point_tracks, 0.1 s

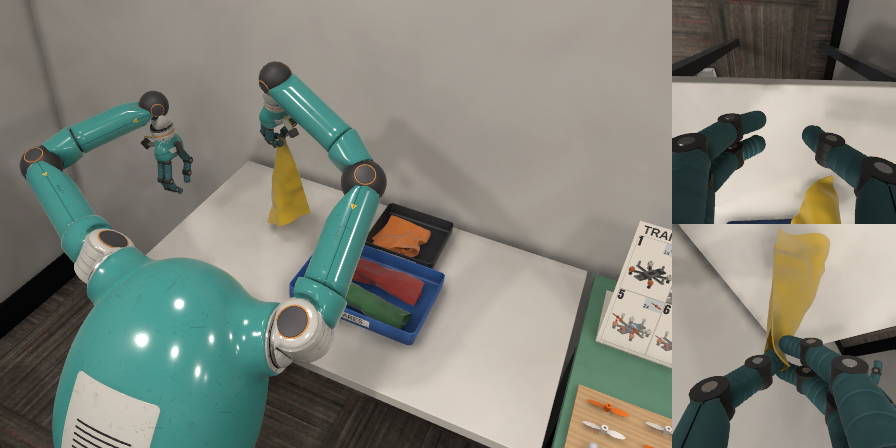R -140 -213 1591, -5 42 91, -81 51 -28, 0, tips 0 -7 146, 12 4 148, -12 0 146. L -418 -112 1742, 14 78 61, 44 -60 66, 30, tips 0 24 146, 12 -23 147, -12 -23 147. Base. Camera 1163, 5 -77 -64
0: (276.4, 108.6, 1.482)
1: (281.5, 134.7, 1.593)
2: (274.7, 138.6, 1.588)
3: (0.000, -0.007, 0.146)
4: (0.012, 0.004, 0.148)
5: (-0.012, 0.000, 0.146)
10: (166.7, 143.8, 1.668)
11: (185.5, 176.6, 1.758)
12: (174.4, 186.9, 1.725)
13: (0.000, 0.024, 0.146)
14: (0.012, -0.023, 0.147)
15: (-0.012, -0.023, 0.147)
base: (0.000, 0.000, 0.000)

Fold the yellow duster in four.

0: (276.3, 106.0, 1.471)
1: (281.2, 133.0, 1.582)
2: (274.8, 137.4, 1.576)
3: (0.000, 0.020, 0.129)
4: (0.012, -0.020, 0.134)
5: (-0.012, -0.019, 0.135)
